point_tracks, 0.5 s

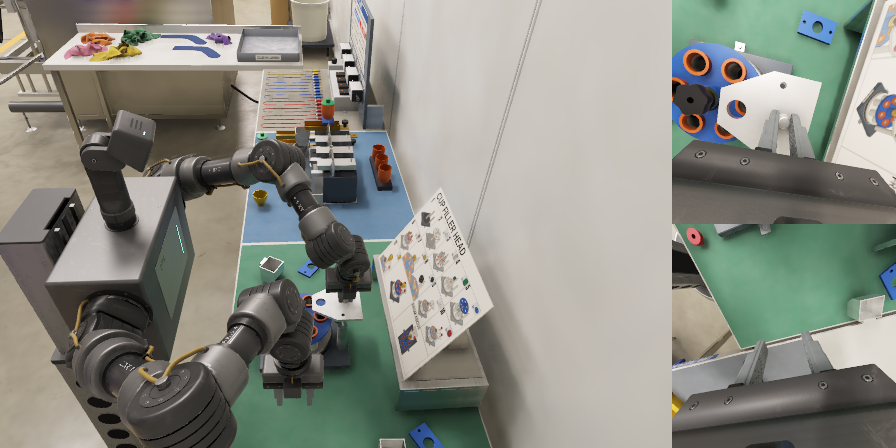R -83 350 909, -3 77 63, 100 1 4, 48. L 25 191 1182, -5 58 81, 100 -2 8, 15. Base. Camera 1869, 3 -77 -64
0: (292.0, 363.0, 0.833)
1: (276.7, 397.5, 0.907)
2: (310.7, 397.2, 0.910)
10: (348.0, 273.8, 1.085)
11: (351.4, 295.9, 1.184)
12: (338.0, 296.4, 1.181)
base: (0.000, 0.000, 0.000)

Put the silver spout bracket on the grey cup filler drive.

0: (291.7, 362.9, 0.832)
1: (276.4, 397.5, 0.907)
2: (310.4, 397.2, 0.910)
10: (347.7, 275.5, 1.087)
11: (348.3, 297.4, 1.185)
12: (340.7, 297.7, 1.184)
